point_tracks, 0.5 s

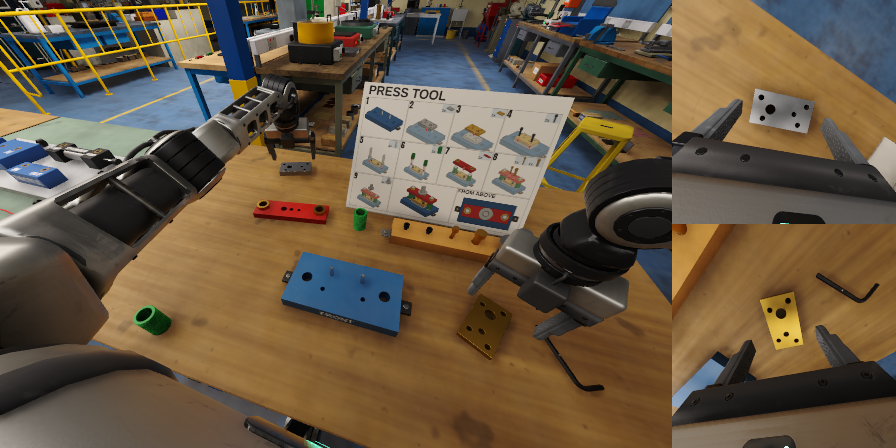R 261 127 343, 0 70 72, 71 51 -49, 85. L -131 -214 695, -2 40 92, 100 -3 3, 110. Base. Head 19 46. Camera 409, 0 -70 -72
0: (563.4, 261.4, 0.256)
1: (471.1, 284.2, 0.368)
2: (545.7, 332.1, 0.317)
10: (285.6, 122.9, 0.585)
11: (313.8, 153.6, 0.697)
12: (271.6, 154.6, 0.693)
base: (0.000, 0.000, 0.000)
head: (0.328, 0.800)

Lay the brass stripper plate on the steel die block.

0: (563.3, 261.4, 0.256)
1: (471.1, 284.2, 0.368)
2: (545.6, 332.0, 0.317)
10: (287.8, 138.6, 0.615)
11: (314.5, 165.6, 0.727)
12: (274.1, 166.6, 0.723)
head: (0.330, 0.799)
